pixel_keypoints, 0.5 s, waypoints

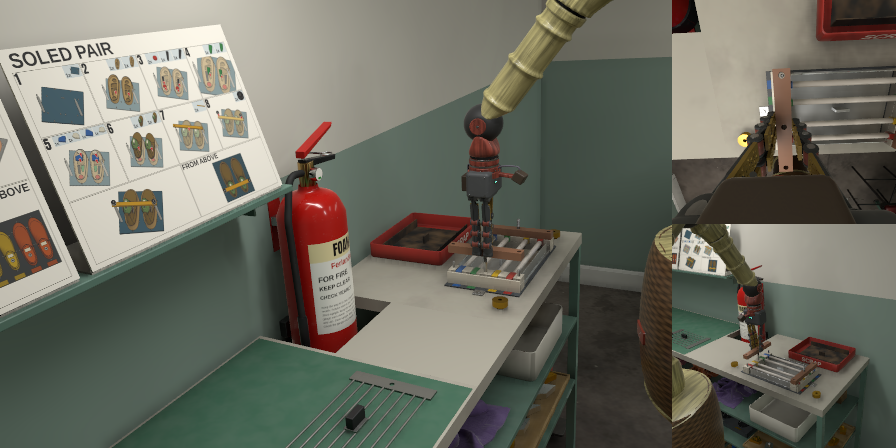R 336 47 1465, 9 94 33, 52 -32 79, 23. Base. Camera 645, -9 -94 -32

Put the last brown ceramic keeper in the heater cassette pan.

R646462503646539509648535497 B500500500
